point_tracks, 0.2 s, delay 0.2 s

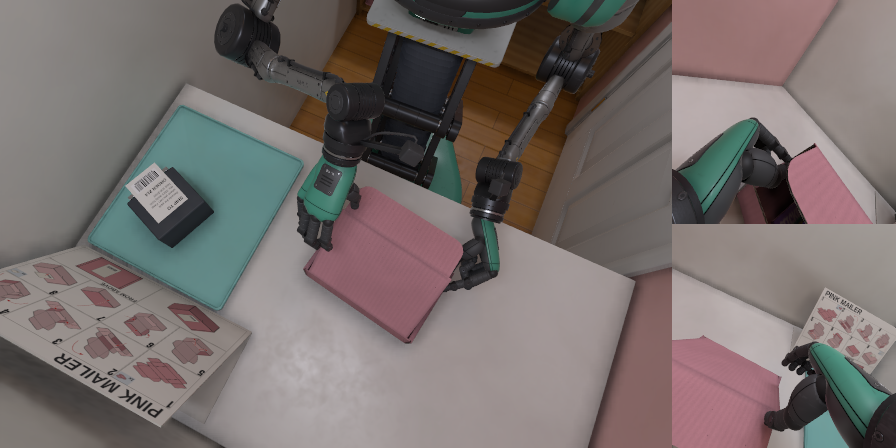R 7 0 722, 14 40 90, -57 78 -26, 73, tips 15 3 124, 21 91 126, 4 91 125, -13 91 122, -27 92 108. L 204 110 775, -76 61 22, -60 -79 14, 0, tips 15 -38 125, 17 -51 125, 7 -45 63, -10 -43 56, -22 -41 51. Base. Camera 1696, -1 -29 -96
0: (328.1, 189.5, 0.614)
1: (354.4, 202.0, 0.734)
2: (323.5, 244.3, 0.710)
3: (0.015, 0.003, 0.124)
4: (0.021, 0.091, 0.126)
5: (0.004, 0.091, 0.125)
6: (-0.013, 0.091, 0.122)
7: (-0.027, 0.092, 0.108)
10: (501.4, 243.8, 0.749)
11: (442.5, 278.6, 0.777)
12: (449.4, 287.5, 0.774)
13: (0.015, -0.038, 0.125)
14: (0.017, -0.051, 0.125)
15: (0.007, -0.045, 0.063)
16: (-0.010, -0.043, 0.056)
17: (-0.022, -0.041, 0.051)
base: (0.000, 0.000, 0.000)

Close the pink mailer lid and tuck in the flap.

0: (384.5, 226.2, 0.599)
1: (391.0, 221.2, 0.725)
2: (367.7, 269.7, 0.704)
3: (0.014, 0.002, 0.124)
4: (0.021, 0.091, 0.125)
6: (-0.013, 0.090, 0.122)
10: (501.1, 244.5, 0.750)
11: (442.1, 278.8, 0.779)
12: (448.9, 287.7, 0.776)
13: (0.021, -0.062, 0.115)
14: (0.021, -0.033, 0.117)
17: (-0.021, -0.041, 0.052)
